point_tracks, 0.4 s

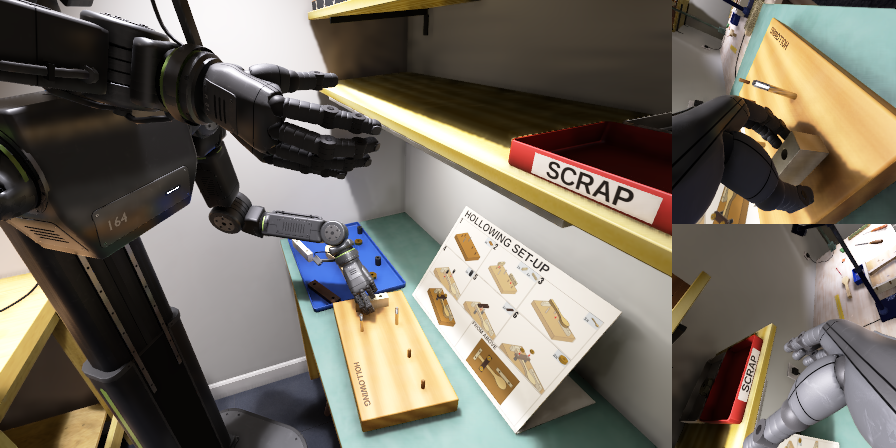R 8 -104 297, 93 -10 35, 32 69 -65, 81, tips 13 -10 103, 18 89 104, 3 90 105, -11 90 102, -24 88 86. L 79 209 915, 42 76 49, -20 -45 87, 48, tips 13 -9 105, 20 -69 106, 5 -70 105, -8 -35 55, -18 -33 48. Base. Camera 703, -8 -87 -49
0: (195.4, 99.9, 0.255)
1: (327.1, 78.9, 0.330)
2: (366.6, 133.0, 0.264)
3: (0.013, -0.010, 0.103)
4: (0.018, 0.089, 0.104)
5: (0.003, 0.090, 0.105)
6: (-0.011, 0.090, 0.102)
7: (-0.024, 0.088, 0.086)
10: (346.3, 270.0, 0.857)
11: (361.3, 293.4, 0.945)
12: (368.3, 310.0, 0.885)
13: (0.013, -0.009, 0.105)
14: (0.020, -0.069, 0.106)
15: (0.005, -0.070, 0.105)
16: (-0.008, -0.035, 0.055)
17: (-0.018, -0.033, 0.048)
base: (0.000, 0.000, 0.000)

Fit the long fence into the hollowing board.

10: (345.8, 254.7, 0.840)
11: (359.9, 279.9, 0.930)
12: (367.8, 295.7, 0.871)
13: (0.013, -0.008, 0.104)
16: (-0.009, -0.034, 0.055)
17: (-0.018, -0.033, 0.049)
